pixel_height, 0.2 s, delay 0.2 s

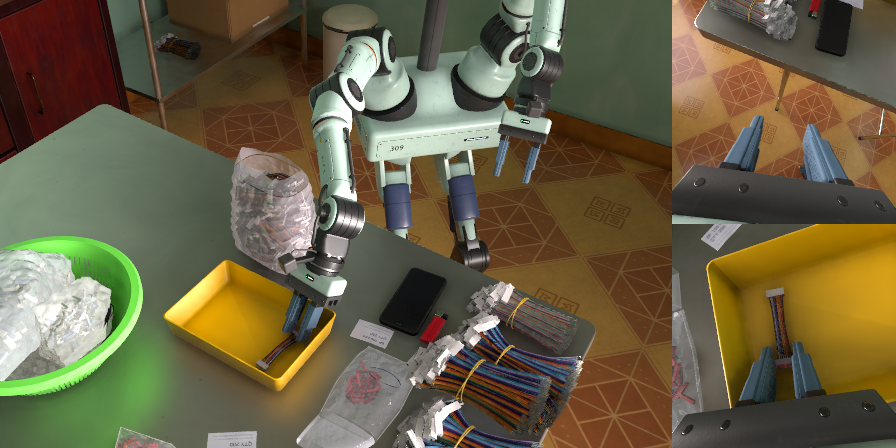R -65 1006 862, -35 83 -43, -77 1 64, 23. L 365 898 1189, -23 83 -52, -92 0 40, 49. Camera 1029, 0 66 75, 100 -1 0

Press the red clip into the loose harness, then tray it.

R296329023501500501513 L511173130
